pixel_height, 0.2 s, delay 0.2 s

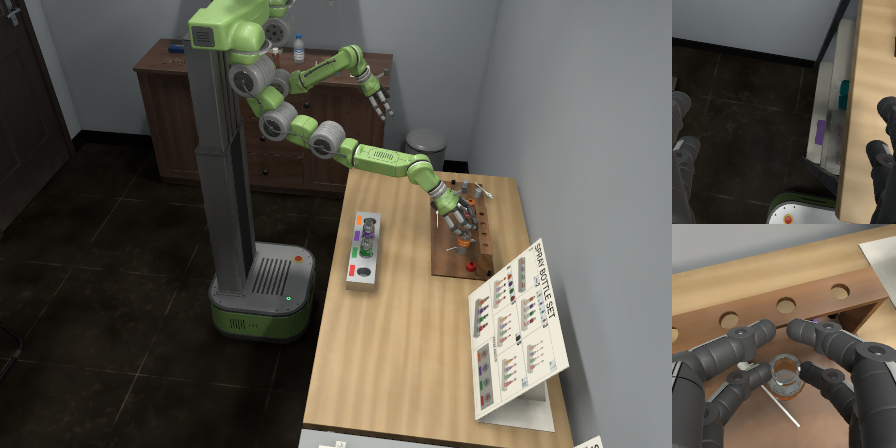R 448 1132 1332, 69 67 -28, -37 0 -93, 7, tips 18 -13 145, 18 10 145, -18 18 147, -18 -16 147. L 216 1049 1962, 59 81 2, 3 0 -100, 126, tips 18 74 147, 18 -74 147, -18 -74 147, -18 74 147. Base. Camera 1254, 1 65 76, 100 -2 0

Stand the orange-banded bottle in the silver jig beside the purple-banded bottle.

R468225122500500500493t500501499i500498499m500490497r500510497 L385106204500500500500t500500500i500500500m500500500r500500500 B500500500
